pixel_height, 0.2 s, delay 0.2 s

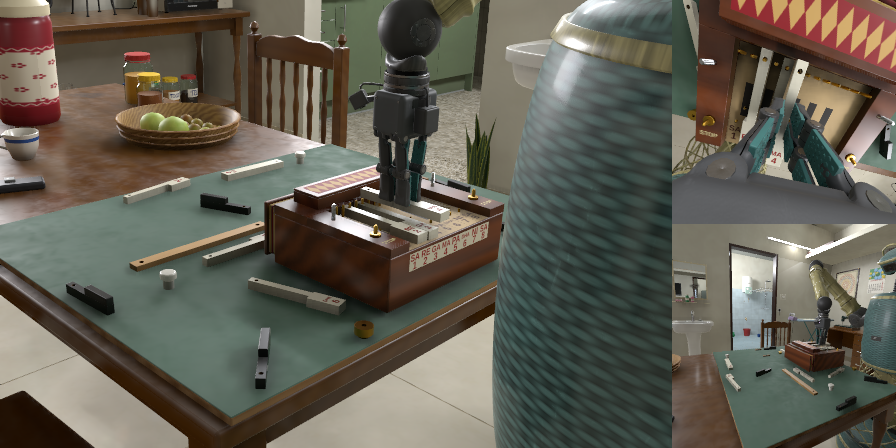R 104 363 1073, 0 100 0, 68 0 73, 12. Base. Camera 508, 1 36 93, 100 -3 0

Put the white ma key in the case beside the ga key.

R399193138500500500496 B500500500
